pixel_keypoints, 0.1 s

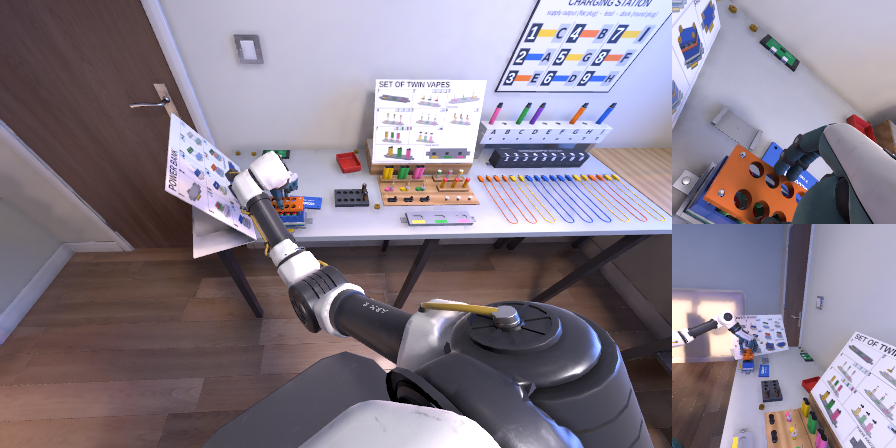R -172 -77 782, -1 65 76, -3 -76 65, 41, tips 14 20 124, 23 74 125, 6 77 126, -10 43 57, -22 42 52. Base. Head -32 47. Camera 646, 2 -66 -75

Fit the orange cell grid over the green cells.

R439418502445471508447456496t502517496i499493499m500491498r500500500l500500500 B500500500 E500500
